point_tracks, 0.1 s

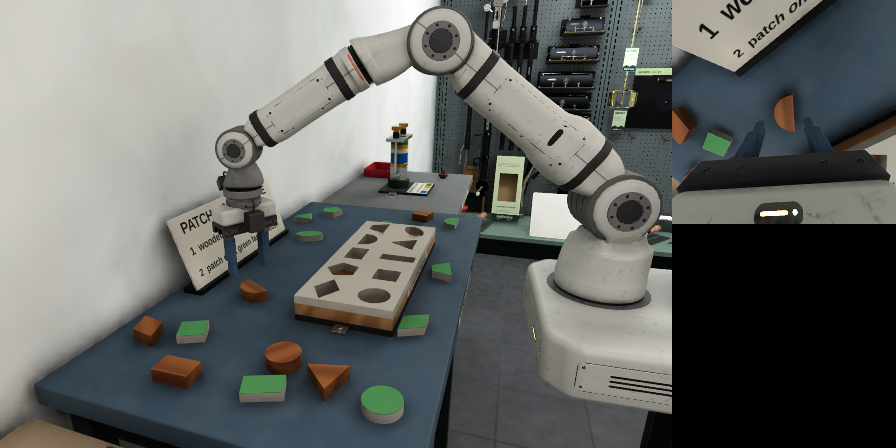R -166 78 889, 1 95 32, 76 -21 61, 55. Base. Camera 420, -1 -95 -32
0: (243.5, 203.5, 0.851)
1: (230.2, 269.3, 0.865)
2: (264.7, 258.8, 0.912)
base: (0.000, 0.000, 0.000)

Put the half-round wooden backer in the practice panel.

0: (243.7, 206.5, 0.852)
1: (230.5, 272.1, 0.867)
2: (264.8, 261.5, 0.913)
